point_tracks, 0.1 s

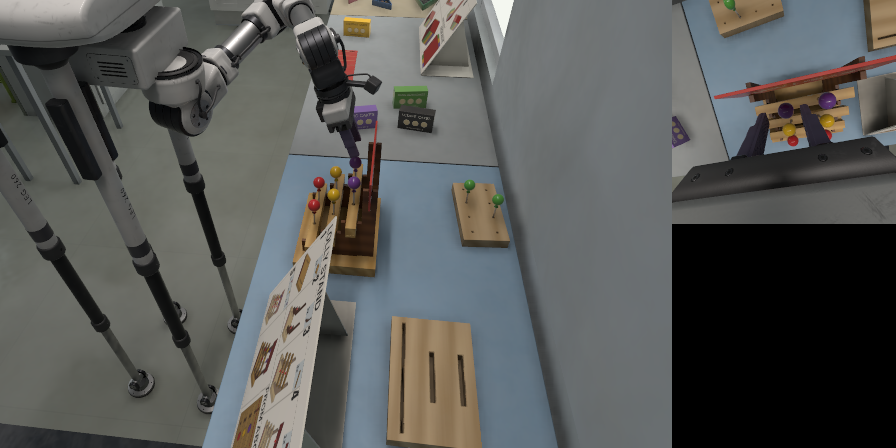R 39 -172 1003, 33 68 66, -10 72 -69, 44. Base. Camera 856, -1 -70 -71
0: (334.8, 94.8, 0.924)
1: (354.4, 134.0, 1.025)
2: (352.1, 152.0, 0.981)
base: (0.000, 0.000, 0.000)

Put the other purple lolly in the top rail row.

0: (320.9, 76.3, 0.899)
1: (342.2, 118.3, 1.000)
2: (339.3, 136.1, 0.956)
